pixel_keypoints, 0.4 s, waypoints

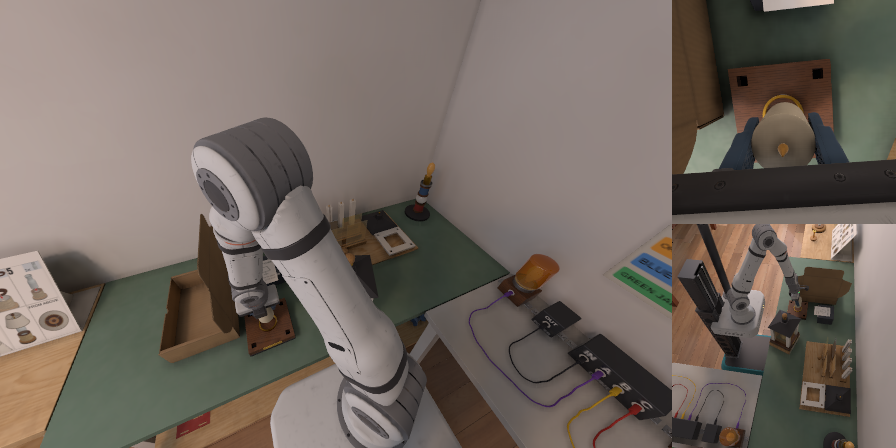R -231 271 714, -10 57 82, 93 -25 28, 48. Base. Camera 799, 0 -74 -67

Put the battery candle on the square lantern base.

R422616527419637525437627521 B500500500
